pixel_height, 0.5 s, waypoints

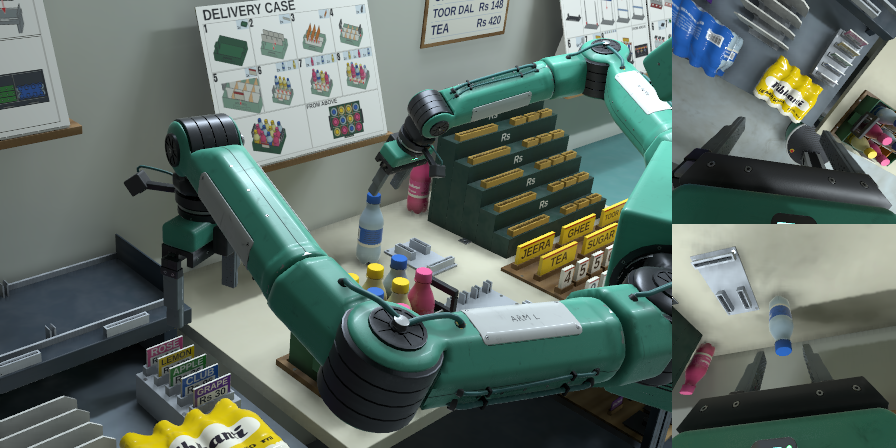R 154 715 1689, -31 89 34, -74 0 -68, 54. L -128 592 991, 0 100 0, 46 0 89, 110. Base. Camera 901, 3 43 90, 100 -7 0

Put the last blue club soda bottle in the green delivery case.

R383185182500500500500 L202296309 B500500500
